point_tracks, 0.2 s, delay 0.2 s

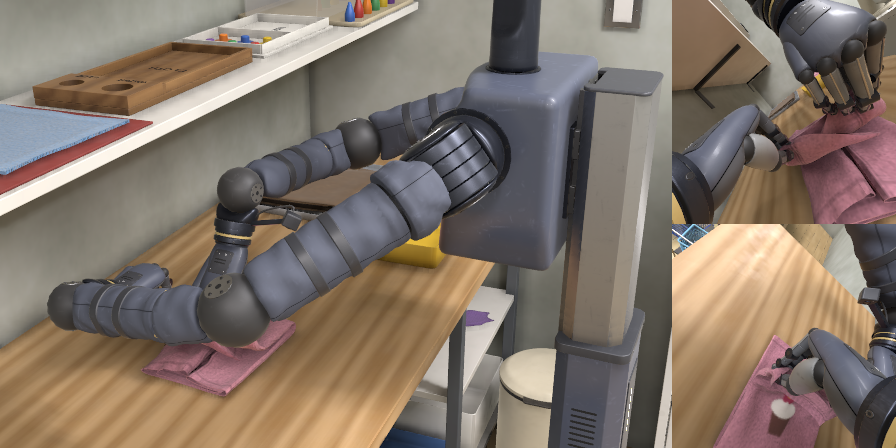R -158 165 1454, 14 80 58, -45 57 -68, 0, tips 13 35 125, 25 46 124, 3 51 125, -12 47 121, -28 49 109. L -278 143 1512, 29 54 79, -37 82 -43, 1, tips 13 -34 125, 17 -49 125, 3 -50 126, -13 -47 122, -28 -49 109. Base. Camera 798, -2 -92 -39
0: (221.6, 267.3, 1.385)
1: (240.5, 320.7, 1.461)
2: (234.0, 328.7, 1.447)
3: (0.013, 0.035, 0.125)
4: (0.025, 0.046, 0.124)
5: (0.003, 0.051, 0.125)
6: (-0.012, 0.047, 0.121)
7: (-0.028, 0.049, 0.109)
10: (136.7, 272.1, 1.417)
11: (167.1, 313.0, 1.508)
12: (172.7, 302.2, 1.516)
13: (0.013, -0.034, 0.125)
14: (0.017, -0.049, 0.125)
15: (0.003, -0.050, 0.126)
16: (-0.013, -0.047, 0.122)
17: (-0.028, -0.049, 0.109)
base: (0.000, 0.000, 0.000)

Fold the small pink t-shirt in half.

0: (218.2, 276.2, 1.379)
1: (236.2, 330.2, 1.454)
2: (229.5, 338.3, 1.440)
3: (0.017, 0.061, 0.115)
4: (0.019, 0.036, 0.120)
5: (0.004, 0.044, 0.122)
7: (-0.028, 0.050, 0.109)
10: (132.0, 281.9, 1.411)
11: (163.0, 322.0, 1.501)
12: (168.3, 311.6, 1.510)
13: (0.018, -0.060, 0.115)
14: (0.019, -0.035, 0.119)
15: (0.004, -0.043, 0.122)
17: (-0.028, -0.050, 0.109)
